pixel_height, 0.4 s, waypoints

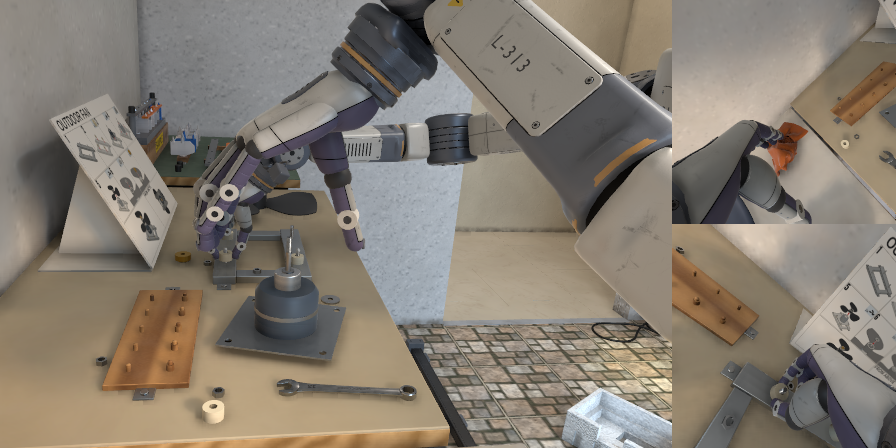R -177 378 972, 0 100 0, -99 0 -16, 9, tips 15 30 124, 15 63 125, 7 45 63, -10 42 56, -22 42 51. L -33 156 453, 0 100 0, 100 0 0, 96, tips 15 12 123, 21 -106 124, 4 -106 125, -13 -107 122, -28 -104 102. Base. Camera 414, 2 31 95, 100 -6 0

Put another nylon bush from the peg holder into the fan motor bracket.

R225254030500500500491t501507498i501494498m500500500r500500500l500500500 L284232258 B500500500
